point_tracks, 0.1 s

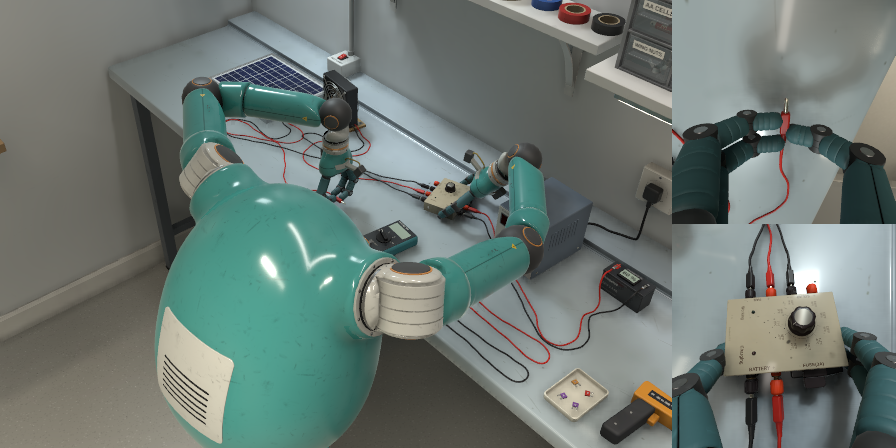R 285 -57 1809, -51 35 79, 57 -56 61, 103, tips 0 -60 146, 12 60 147, -12 61 146. L 0 -57 1799, 0 77 64, -68 47 -56, 1, tips 0 10 129, 12 -9 131, -12 -7 129. Base. Camera 1147, -1 -76 -65
0: (488.3, 179.1, 1.714)
1: (442.3, 213.1, 1.771)
2: (466.7, 185.3, 1.846)
3: (0.000, -0.060, 0.146)
4: (0.012, 0.060, 0.147)
5: (-0.012, 0.061, 0.146)
10: (334.6, 157.1, 1.723)
11: (331.8, 201.1, 1.793)
12: (337.9, 197.1, 1.805)
13: (0.000, 0.010, 0.129)
14: (0.012, -0.009, 0.131)
15: (-0.012, -0.007, 0.129)
base: (0.000, 0.000, 0.000)

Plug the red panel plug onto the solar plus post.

0: (488.0, 180.3, 1.717)
1: (443.2, 212.5, 1.776)
2: (464.5, 188.8, 1.844)
3: (0.000, -0.015, 0.142)
4: (0.012, 0.019, 0.144)
5: (-0.012, 0.021, 0.145)
10: (353.2, 145.1, 1.731)
11: (348.9, 189.9, 1.799)
12: (354.3, 186.3, 1.811)
13: (0.000, -0.011, 0.111)
14: (0.012, 0.011, 0.117)
15: (-0.012, 0.011, 0.118)
